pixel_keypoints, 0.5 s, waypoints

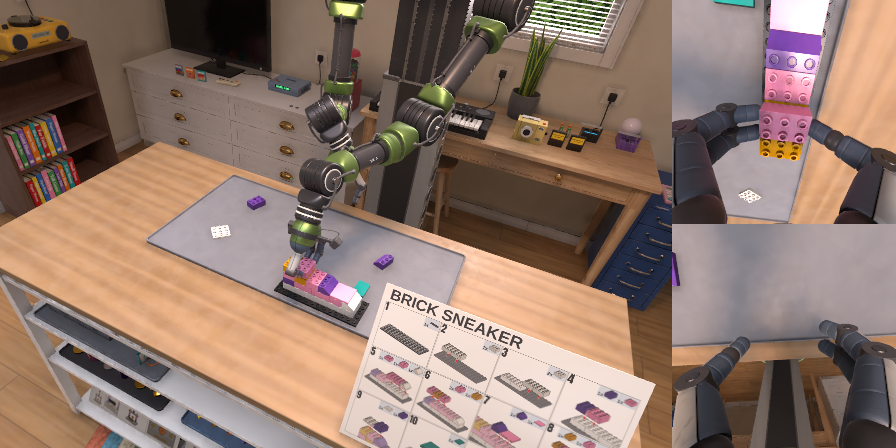R 12 -85 1224, -9 78 62, -91 -31 26, 76, tips 0 -47 145, 12 46 147, -12 46 146. L -73 107 1029, -5 75 66, -44 57 -69, 41, tips 0 30 129, 12 -29 130, -12 -29 130. Base. Camera 1662, 8 -79 -61

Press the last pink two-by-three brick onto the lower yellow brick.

R508399500520462499487446501t500499500i500500500m500500500 L469517506463581512473561501t500484494i500512496m500513495 B500500500
